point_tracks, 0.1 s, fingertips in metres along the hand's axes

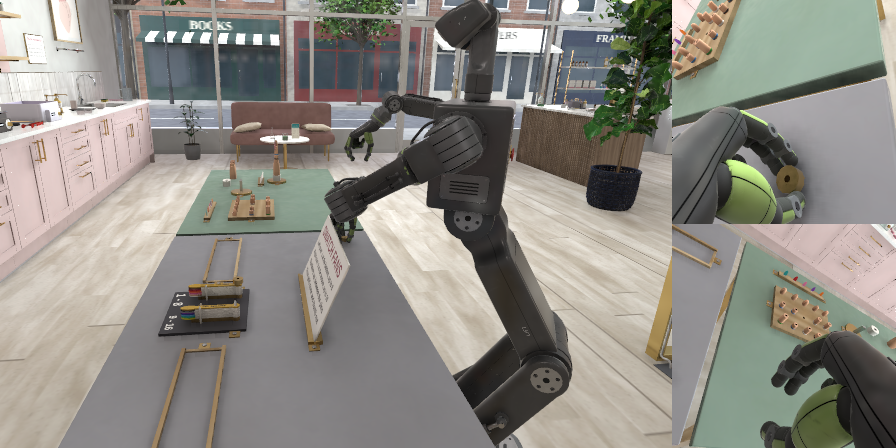R 84 -239 1635, -2 95 32, -98 -8 16, 33, tips 15 23 124, 24 70 126, 6 71 125, -10 40 66, -22 39 60. L 32 46 1574, -2 95 32, 62 26 -74, 22, tips 15 -28 124, 24 -66 126, 6 -65 125, -10 -40 66, -21 -39 60. Base. Camera 561, 2 -95 -32
0: (359.8, 122.4, 1.596)
1: (365.7, 156.9, 1.631)
2: (351.2, 156.0, 1.639)
3 thumb: (0.015, 0.023, 0.124)
4 index: (0.024, 0.070, 0.126)
5 middle: (0.006, 0.071, 0.125)
6 ring: (-0.010, 0.040, 0.066)
7 little: (-0.022, 0.039, 0.060)
10: (344.9, 202.8, 1.536)
11: (348.1, 237.9, 1.558)
12: (340.3, 234.5, 1.589)
13 thumb: (0.015, -0.028, 0.124)
14 index: (0.024, -0.066, 0.126)
15 middle: (0.006, -0.065, 0.125)
16 ring: (-0.010, -0.040, 0.066)
17 little: (-0.021, -0.039, 0.060)
base: (0.000, 0.000, 0.000)

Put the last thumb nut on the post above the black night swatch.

0: (359.8, 122.4, 1.596)
1: (365.7, 156.8, 1.631)
2: (351.2, 156.0, 1.639)
3 thumb: (0.014, 0.022, 0.124)
5 middle: (0.006, 0.070, 0.125)
7 little: (-0.021, 0.039, 0.060)
10: (344.9, 202.8, 1.536)
11: (346.1, 237.1, 1.565)
12: (342.1, 235.3, 1.582)
13 thumb: (0.018, -0.055, 0.114)
14 index: (0.022, -0.053, 0.121)
15 middle: (0.006, -0.053, 0.120)
16 ring: (-0.010, -0.040, 0.063)
17 little: (-0.021, -0.039, 0.058)
